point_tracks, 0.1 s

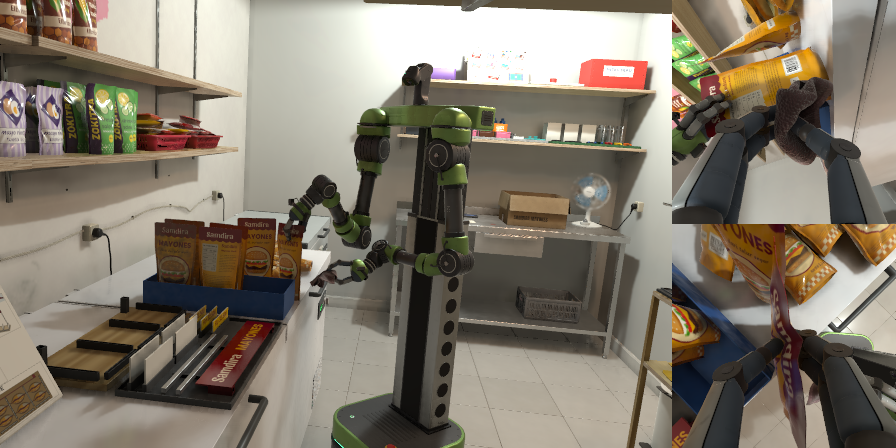R -171 50 2032, -34 82 46, 73 -8 68, 0, tips 0 -9 147, 12 8 148, -12 6 149. L -24 189 2069, -98 4 -20, 10 96 -26, 0, tips 0 11 145, 12 -7 147, -12 -5 147. Base. Camera 1477, 6 -98 -17
0: (300.1, 209.9, 1.977)
1: (288.3, 236.3, 2.025)
2: (292.4, 235.8, 2.039)
3: (0.000, -0.009, 0.147)
4: (0.012, 0.008, 0.148)
5: (-0.012, 0.006, 0.149)
10: (358.7, 269.4, 2.093)
11: (329.2, 273.8, 2.067)
12: (328.7, 268.7, 2.072)
13: (0.000, 0.011, 0.145)
14: (0.012, -0.007, 0.147)
15: (-0.012, -0.005, 0.147)
base: (0.000, 0.000, 0.000)

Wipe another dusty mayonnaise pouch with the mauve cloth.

0: (300.1, 209.9, 1.977)
1: (288.3, 236.2, 2.025)
2: (292.4, 235.8, 2.039)
3: (0.000, 0.013, 0.135)
4: (0.012, -0.009, 0.140)
5: (-0.012, -0.013, 0.139)
10: (358.7, 269.3, 2.093)
11: (329.2, 273.7, 2.067)
12: (328.7, 268.7, 2.072)
13: (0.000, -0.010, 0.134)
14: (0.012, 0.013, 0.137)
15: (-0.012, 0.013, 0.138)
